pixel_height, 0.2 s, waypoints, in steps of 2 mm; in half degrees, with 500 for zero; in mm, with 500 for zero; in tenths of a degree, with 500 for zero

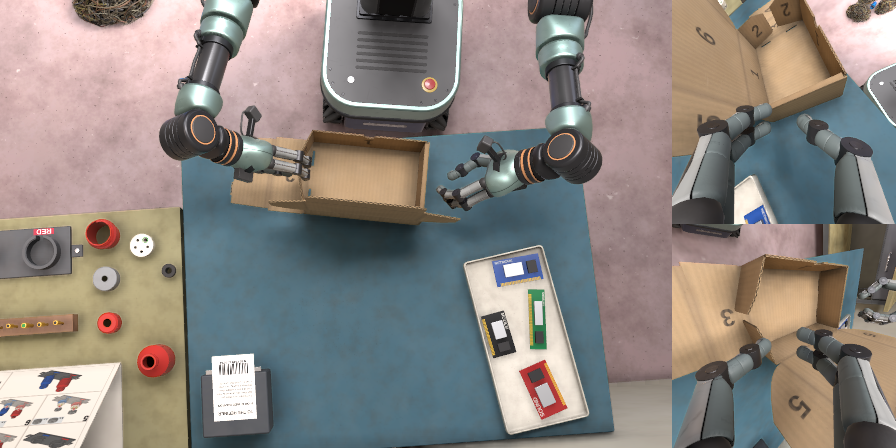R -77 1180 279, 66 75 -6, 75 -66 -8, 28, tips 0 -23 146, 12 22 147, -12 22 147. L 209 1186 255, -69 72 -3, 38 40 83, 28, tips 0 23 145, 12 -21 147, -12 -22 147. Base. Camera 2161, 0 99 15, 100 0 0

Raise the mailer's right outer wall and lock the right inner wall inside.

R291169490500500500499t500500500i500500500m500501500 L448183488500500500501t500500500i500500500m500500500 B494460500
